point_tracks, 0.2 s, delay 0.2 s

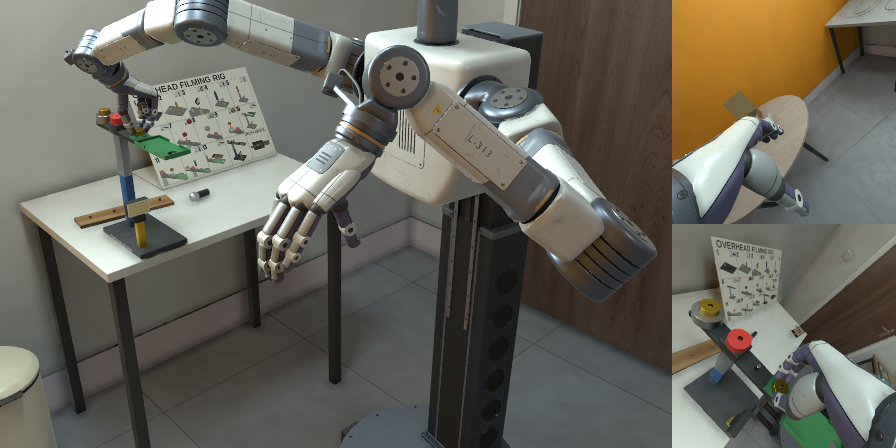R -459 -224 1660, 0 90 44, 54 -37 75, 16, tips 14 29 124, 23 59 125, 5 61 125, -10 40 60, -21 41 54. L -29 32 850, 0 90 45, 84 -24 48, 96, tips 15 12 123, 21 -106 124, 4 -106 125, -13 -107 122, -28 -104 102. Base. Camera 841, 0 -90 -45
0: (130.6, 75.1, 1.606)
1: (131.1, 128.4, 1.646)
2: (142.9, 124.2, 1.673)
3: (0.014, 0.029, 0.124)
4: (0.023, 0.059, 0.125)
5: (0.005, 0.061, 0.125)
6: (-0.010, 0.040, 0.060)
7: (-0.021, 0.041, 0.054)
10: (308.2, 155.5, 0.797)
11: (351.0, 238.0, 0.878)
12: (266.9, 263.6, 0.822)
13: (0.015, 0.012, 0.123)
14: (0.021, -0.106, 0.124)
15: (0.004, -0.106, 0.125)
16: (-0.013, -0.107, 0.122)
17: (-0.028, -0.104, 0.102)
base: (0.000, 0.000, 0.000)

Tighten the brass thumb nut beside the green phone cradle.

0: (131.3, 74.7, 1.605)
1: (133.9, 126.9, 1.652)
2: (142.0, 124.8, 1.665)
3: (0.020, 0.064, 0.108)
4: (0.020, 0.041, 0.118)
5: (0.005, 0.043, 0.116)
6: (-0.010, 0.041, 0.057)
7: (-0.021, 0.041, 0.052)
10: (309.2, 155.7, 0.796)
11: (351.8, 238.1, 0.878)
12: (267.7, 263.7, 0.822)
